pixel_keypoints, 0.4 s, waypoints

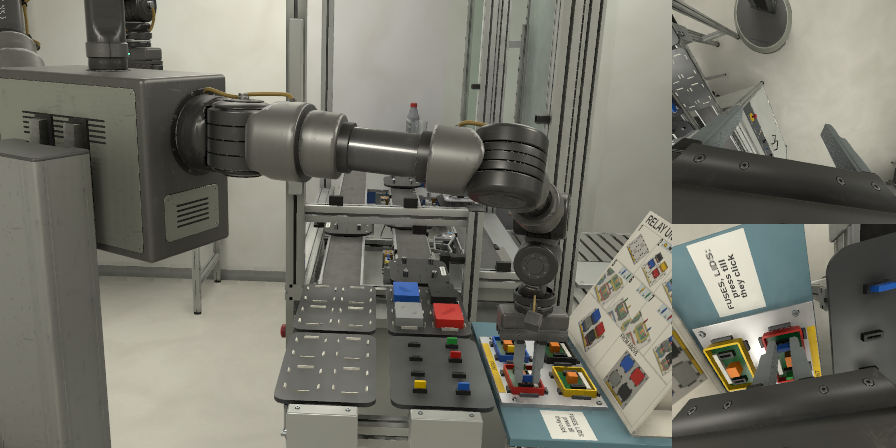R 330 260 1221, -2 97 26, -100 -3 5, 18. L -438 -270 1574, -2 96 26, -84 -16 51, 110. Base. Camera 598, 2 -96 -26

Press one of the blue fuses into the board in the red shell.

R696637502695733503684733502 L302235500285315500326321500 B500500500
